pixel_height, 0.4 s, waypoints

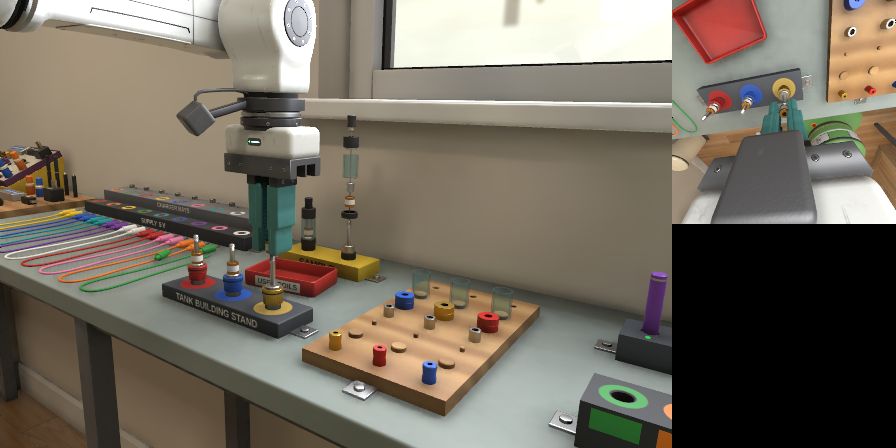R -67 148 557, 0 100 0, 80 0 -59, 13. Base. Camera 246, 0 23 97, 100 -2 0

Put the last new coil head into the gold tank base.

R272243092500500500497 B500500500
